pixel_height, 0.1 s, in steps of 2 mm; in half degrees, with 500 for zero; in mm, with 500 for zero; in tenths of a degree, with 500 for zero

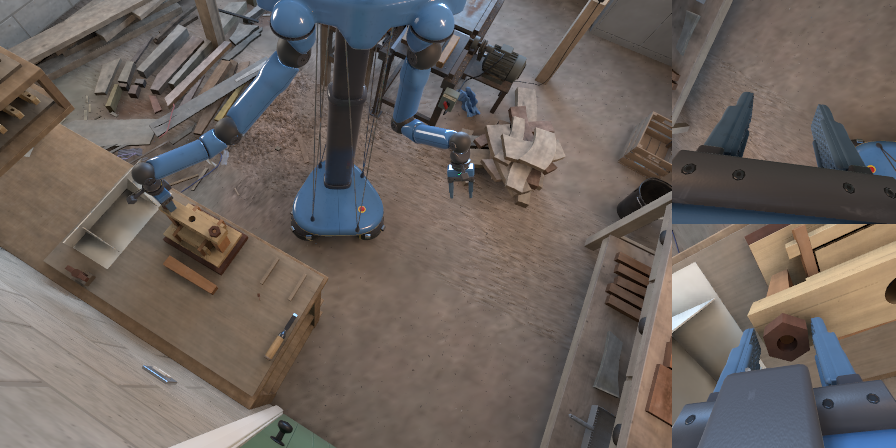R -583 1380 664, -1 100 0, 75 1 -66, 54. L 559 1326 707, 25 84 -49, -93 35 13, 60. Base. Camera 2443, 5 92 39, 100 -5 0

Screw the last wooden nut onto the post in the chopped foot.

R166202532500500501500 L460193559 B500500500
